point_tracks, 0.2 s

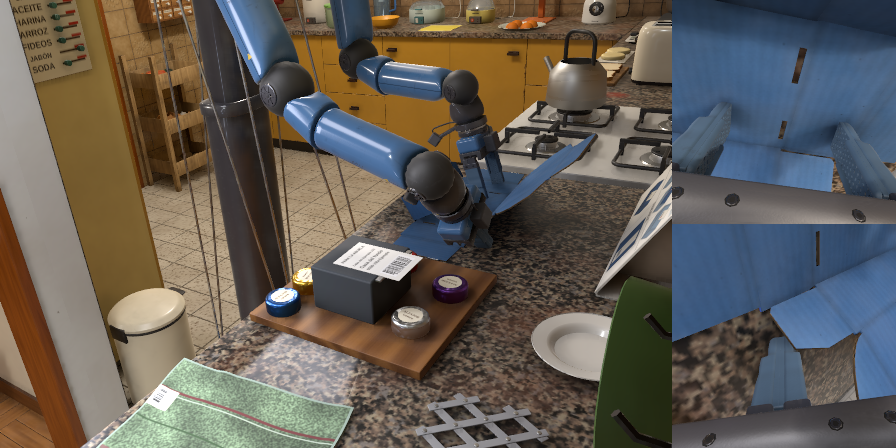R 265 30 1095, 54 47 70, 32 -88 35, 0. L 337 -84 1331, 33 91 25, 54 -40 74, 92. Base. Camera 542, -8 -90 -43
0: (455.3, 207.3, 1.011)
1: (480.4, 244.6, 1.091)
2: (483.0, 234.8, 1.098)
10: (473.0, 133.2, 1.302)
11: (496.9, 176.1, 1.373)
12: (478.7, 194.1, 1.290)
base: (0.000, 0.000, 0.000)

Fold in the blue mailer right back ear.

0: (436.8, 191.9, 1.037)
1: (463.3, 233.3, 1.111)
2: (466.1, 224.0, 1.119)
10: (473.3, 137.2, 1.306)
11: (497.2, 179.7, 1.377)
12: (479.1, 198.0, 1.294)
